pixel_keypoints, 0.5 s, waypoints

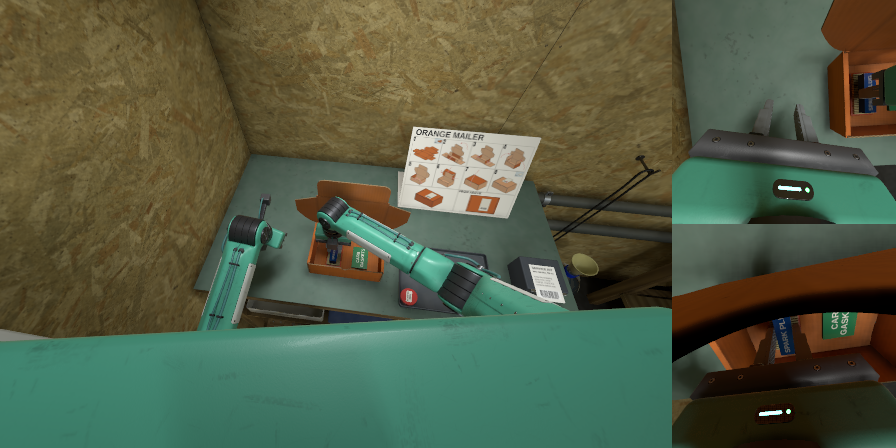R -5 84 898, 1 54 84, 99 11 -8, 25. L -192 34 825, 7 7 100, 93 36 -9, 31. Base. Head -3 58. Camera 851, 0 -53 -85

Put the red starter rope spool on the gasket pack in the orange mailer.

R497507496489533497506536496 L425512500 B500500500 E500500
